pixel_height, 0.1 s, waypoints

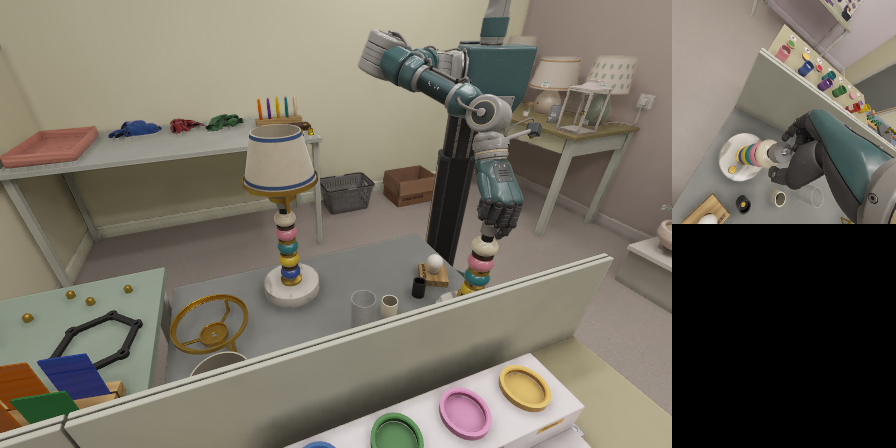R 324 365 593, -4 99 15, 19 16 -97, 29, tips 15 16 125, 15 77 125, 6 44 74, -10 40 66, -22 39 60. Base. Camera 659, -1 52 86, 100 1 0

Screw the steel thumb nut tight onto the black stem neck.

R490223295500473499501t500499500i500500500m500500500r500500499l500500500 B499500500
